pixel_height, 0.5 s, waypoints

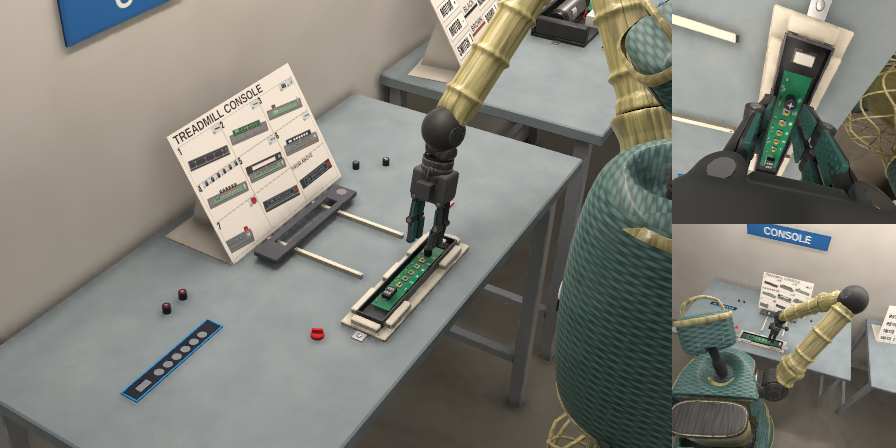R 184 1092 1530, -11 98 -17, 83 0 -56, 34. Base. Camera 1171, 0 57 82, 100 0 0

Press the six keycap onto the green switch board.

R425194115500565501500 B500500500
